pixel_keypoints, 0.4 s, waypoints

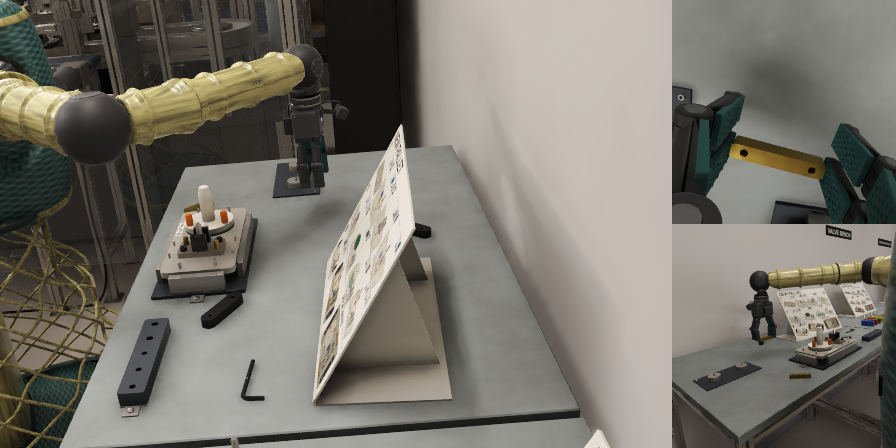R -46 -107 1622, 10 90 42, -8 43 -90, 71. Base. Camera 672, -8 -90 -42

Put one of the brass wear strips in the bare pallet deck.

R423371415434446417429471418 B500500500
